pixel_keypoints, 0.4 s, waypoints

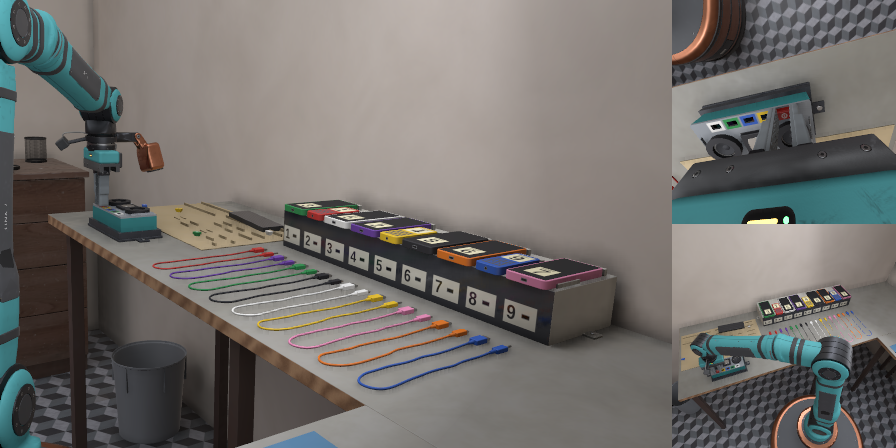R -554 -57 1611, -6 98 20, -62 -19 76, 17. Camera 360, 5 -98 -20

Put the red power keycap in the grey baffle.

R266390500268467503265464498
